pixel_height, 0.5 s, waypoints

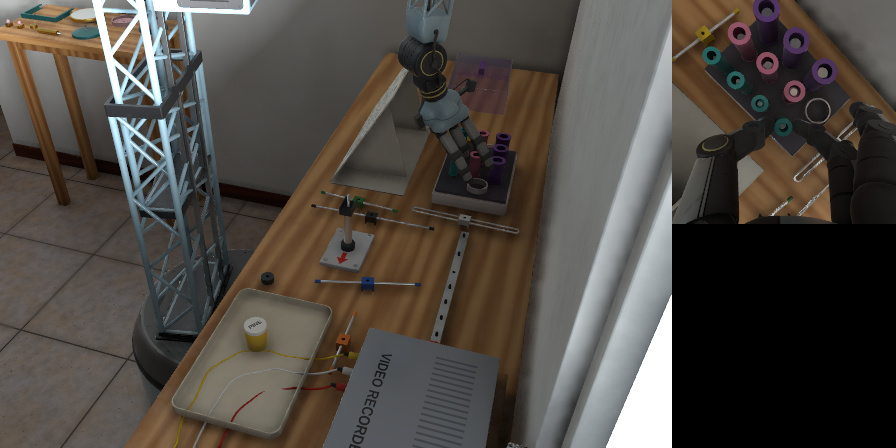R 287 817 1354, 37 92 12, 41 -5 -91, 21, tips 0 -24 175, 30 94 177, 0 20 178, -30 94 176. Camera 937, 0 61 79, 100 0 0

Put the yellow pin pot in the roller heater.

R449150158500519500531t500483500i500525485m500517500r500526485
